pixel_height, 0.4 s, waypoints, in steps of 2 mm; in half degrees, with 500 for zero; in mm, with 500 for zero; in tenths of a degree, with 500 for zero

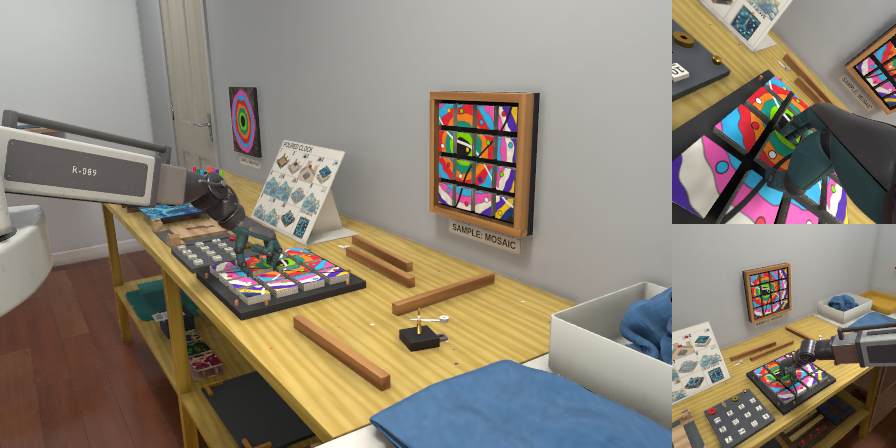R -202 448 1290, 1 100 -1, 84 0 54, 48, tips 16 16 122, 23 79 123, 6 78 123, -8 29 65, -17 31 57. Base. Camera 1289, -1 26 96, 100 4 0

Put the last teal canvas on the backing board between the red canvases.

R258262424500500500506t500496500i500504500m500504500r500500500l500500500 B500500500
